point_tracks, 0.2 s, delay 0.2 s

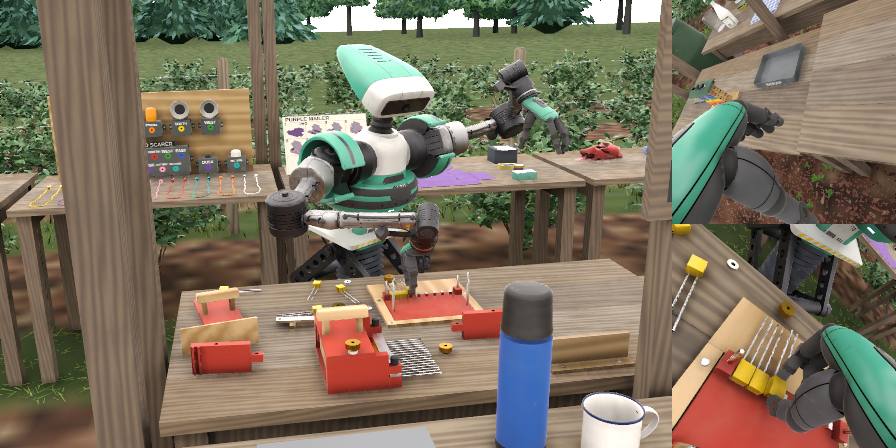R 182 152 1716, 4 96 28, -14 -27 95, 8, tips 15 30 124, 16 61 125, 6 45 62, -10 42 56, -22 42 51. L 561 -210 1933, 3 96 28, -71 -18 69, 96, tips 15 12 123, 21 -106 124, 4 -106 125, -13 -107 122, -28 -104 102. Base. Camera 1505, -3 -96 -28
0: (409.2, 238.6, 1.682)
1: (411.0, 287.7, 1.702)
2: (408.2, 283.5, 1.729)
3: (0.015, 0.030, 0.124)
4: (0.016, 0.061, 0.125)
5: (0.006, 0.045, 0.062)
6: (-0.010, 0.042, 0.056)
7: (-0.022, 0.042, 0.051)
10: (541.9, 102.3, 1.899)
11: (520.7, 144.2, 1.973)
12: (559.0, 148.7, 1.893)
13: (0.015, 0.012, 0.123)
14: (0.021, -0.106, 0.124)
15: (0.004, -0.106, 0.125)
16: (-0.013, -0.107, 0.122)
17: (-0.028, -0.104, 0.102)
base: (0.000, 0.000, 0.000)

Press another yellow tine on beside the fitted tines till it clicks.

0: (409.0, 240.9, 1.684)
1: (410.4, 289.3, 1.708)
2: (408.5, 286.4, 1.727)
3: (0.017, 0.049, 0.117)
4: (0.019, 0.043, 0.118)
6: (-0.010, 0.042, 0.057)
10: (541.9, 102.4, 1.899)
11: (520.7, 144.3, 1.972)
12: (559.0, 148.7, 1.893)
